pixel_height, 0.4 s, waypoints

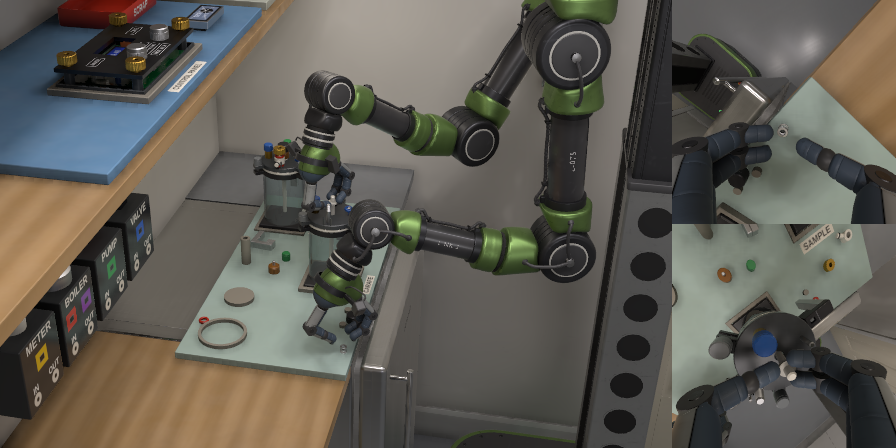R -4 927 1733, 23 95 20, 64 -30 71, 7, tips 0 -12 129, 12 11 129, -12 12 130. L 16 1073 1490, 7 100 3, -91 8 -40, 22, tips 0 20 130, 12 -19 131, -12 -19 131. Base. Camera 1117, 0 49 87, 100 0 0

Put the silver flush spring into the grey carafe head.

R332206186500500500493t500502499i500499500m500496498 L341351016500500500501t500500500i500500500m500500500 B500500500
